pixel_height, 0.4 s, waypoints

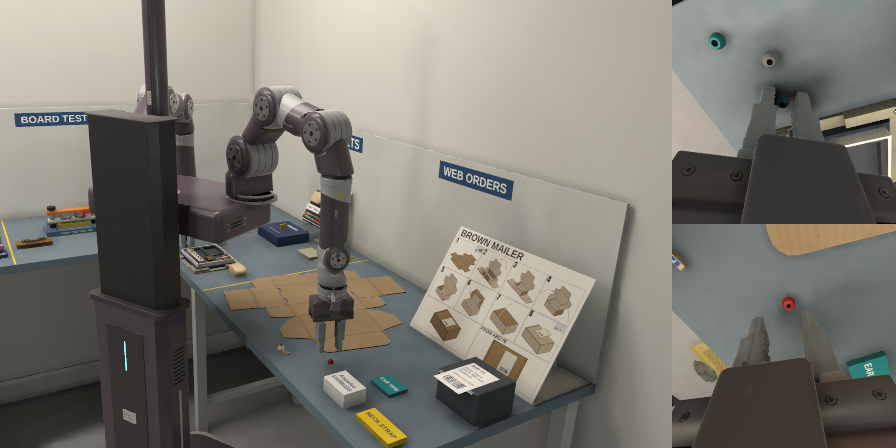R 14 692 1283, 0 100 -1, 96 0 28, 33. L -486 726 2024, 0 100 0, 100 0 2, 18. Base. Camera 742, 1 29 96, 100 -4 0

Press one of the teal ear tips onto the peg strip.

R330352028500500500491 L188245015500500500491 B500500500
